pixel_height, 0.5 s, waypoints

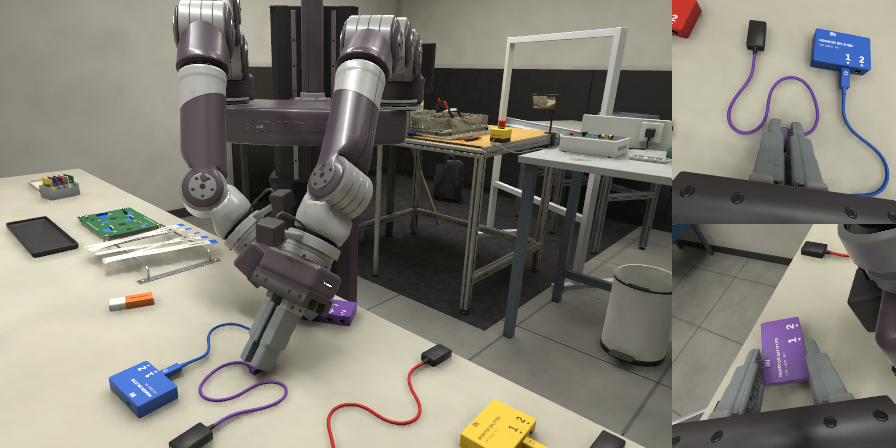R -24 320 620, 73 66 -19, -26 1 -96, 44. L -87 323 484, -42 80 -43, -71 0 70, 9. Camera 344, 0 31 95, 100 -1 0

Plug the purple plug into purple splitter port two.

R317299023500500501490 L271336041500493500491
